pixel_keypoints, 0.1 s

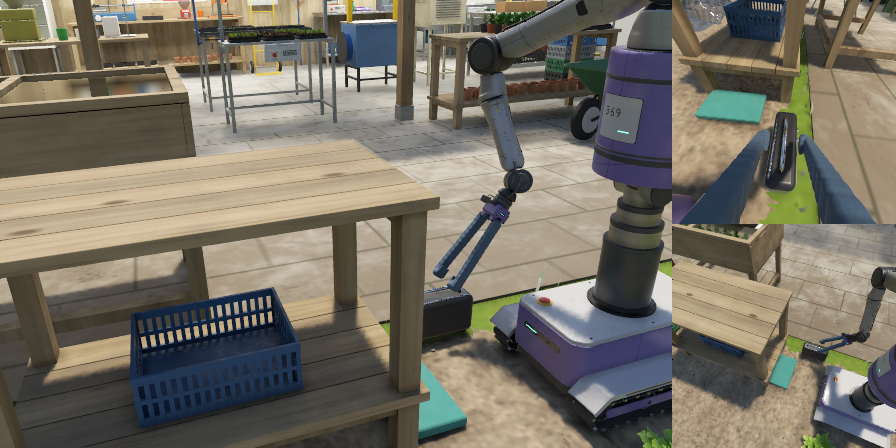R 393 189 1916, -56 82 13, -32 -36 88, 76. Camera 1160, -3 -92 -39

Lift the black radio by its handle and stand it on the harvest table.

R629540501
